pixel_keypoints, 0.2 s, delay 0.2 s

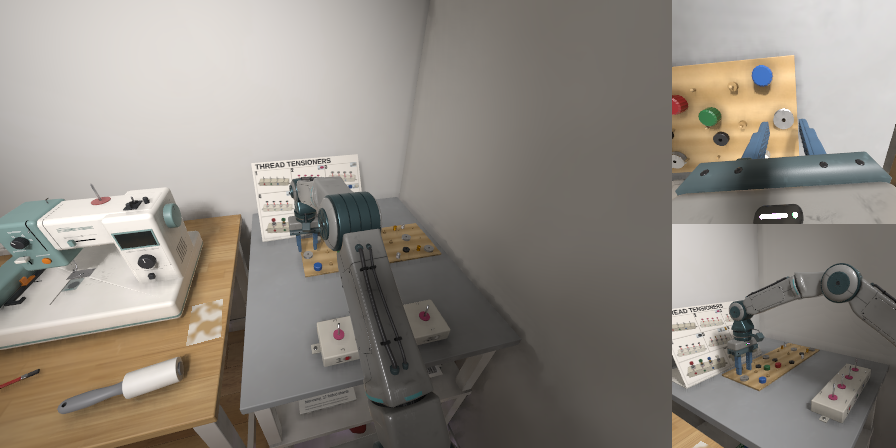R -100 80 902, -1 82 57, -97 12 -19, 42. Base. Camera 633, 0 -82 -57

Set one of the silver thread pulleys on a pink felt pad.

R469492503479532503462535503 B500500500
